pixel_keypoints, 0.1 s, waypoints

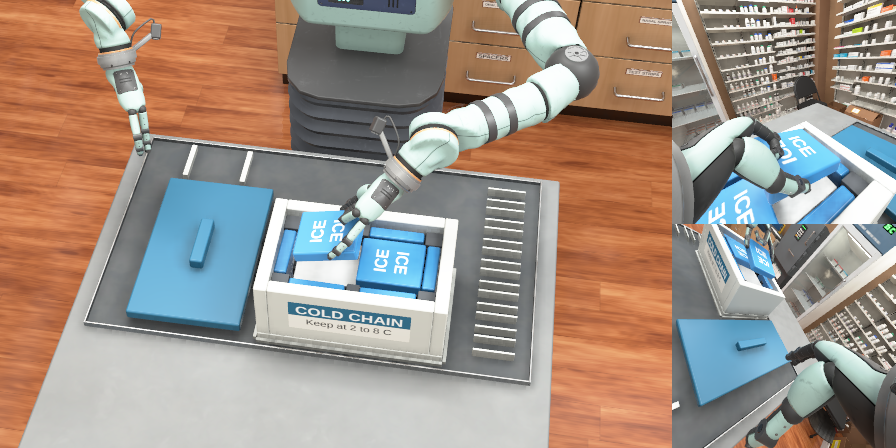R -341 -167 1943, 0 64 76, 29 73 -62, 81, tips 13 -16 101, 17 93 103, 3 95 103. L 7 -4 1813, -61 38 70, 31 -69 65, 47, tips 14 -9 106, 16 -29 61, 3 -108 101. Base. Camera 1579, 0 -65 -76

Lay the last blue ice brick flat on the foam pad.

R296279500300327500309385500t500500500i500501499m500500500 L547461510504486506495521511t500486499i500501501m500511505 B500500500
